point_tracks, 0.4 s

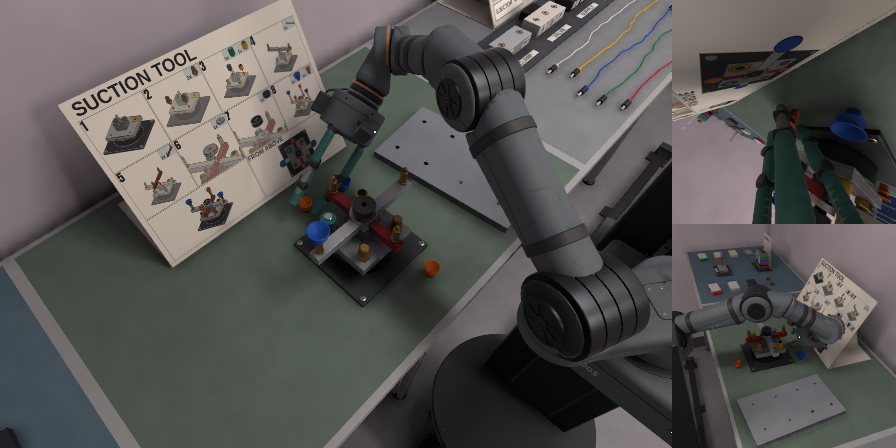R -58 -45 815, -51 83 21, 44 5 90, 42. Camera 675, 0 -58 -82
0: (337.3, 141.0, 0.790)
1: (294.5, 196.6, 0.787)
2: (311.7, 199.9, 0.843)

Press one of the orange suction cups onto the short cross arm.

0: (337.3, 141.0, 0.790)
1: (300.6, 197.8, 0.806)
2: (306.1, 198.8, 0.824)
